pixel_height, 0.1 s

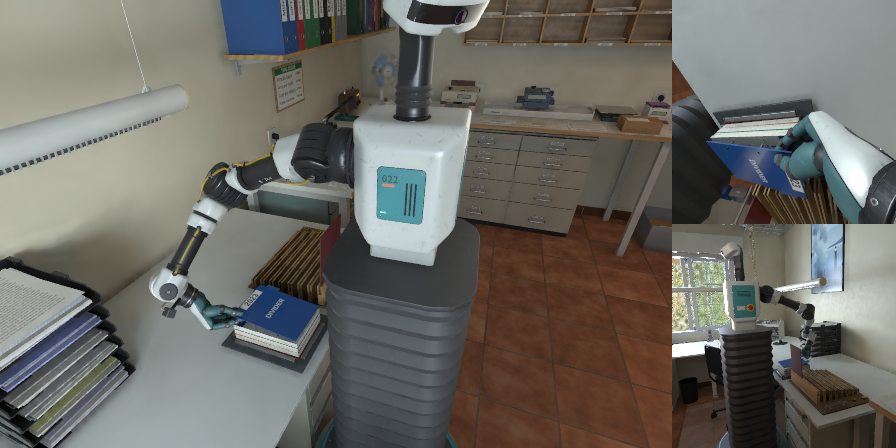R -309 767 789, 96 18 21, -15 98 -12, 0, tips 16 40 124, 21 52 125, 4 50 125, -13 49 121, -26 53 107. Base. Camera 864, -2 51 86, 100 4 0

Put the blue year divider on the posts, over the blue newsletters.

R238316093497500511500t501532484i498480489m500493497r501496498l500501500 B500500500
